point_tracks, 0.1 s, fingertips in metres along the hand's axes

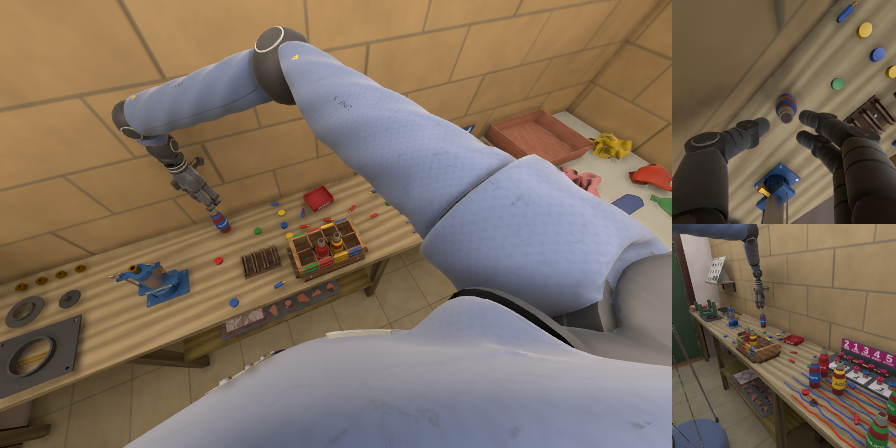R -493 -84 898, -1 52 86, 89 40 -23, 36, tips 0 -30 176, 15 28 177, -15 28 178. Base. Head -15 57. Camera 1724, 0 -54 -84
0: (187.5, 179.2, 0.795)
1: (198.5, 197.9, 0.904)
2: (209.8, 203.5, 0.891)
3 thumb: (0.000, -0.030, 0.176)
4 index: (0.015, 0.028, 0.177)
5 middle: (-0.015, 0.028, 0.178)
base: (0.000, 0.000, 0.000)
head: (-0.260, 0.994)

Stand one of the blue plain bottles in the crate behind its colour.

0: (188.0, 179.2, 0.795)
1: (198.9, 197.9, 0.904)
2: (210.2, 203.5, 0.892)
4 index: (0.015, 0.029, 0.177)
